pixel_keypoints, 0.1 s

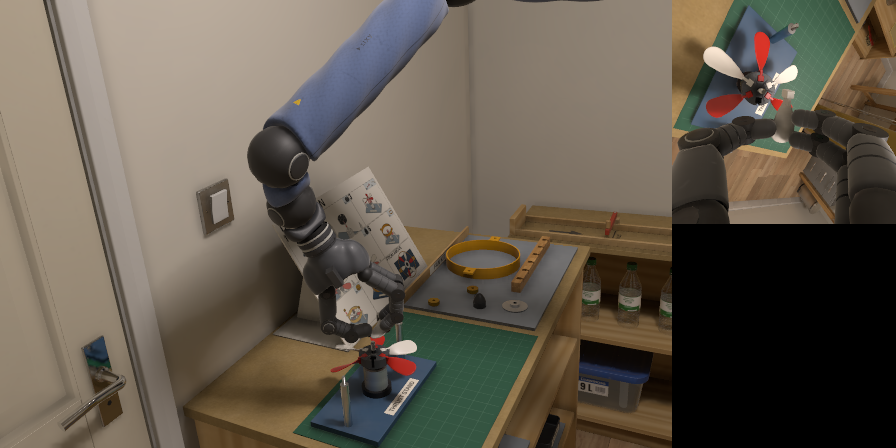R 72 175 1074, 54 79 31, 84 -49 -21, 15, tips 0 -21 159, 15 17 160, -15 17 161. Base. Camera 705, -10 -93 -35

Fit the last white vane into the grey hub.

R495614495528699492539691494t500503499i500498499m500498498 B500500500
